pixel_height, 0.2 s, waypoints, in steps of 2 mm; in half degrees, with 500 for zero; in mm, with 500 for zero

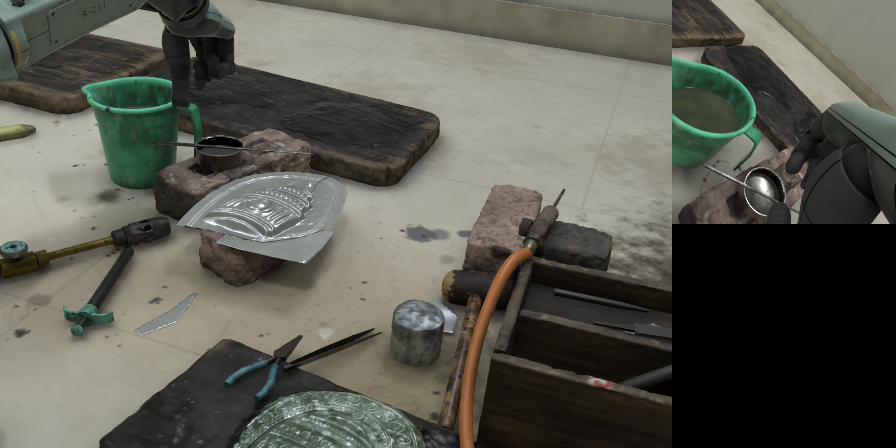R -182 432 1107, 1 100 5, 20 -6 98, 20, tips 22 29 129, 23 84 131, 8 53 90, -13 48 80. Camera 628, 2 50 87, 100 -5 0

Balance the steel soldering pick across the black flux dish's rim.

done
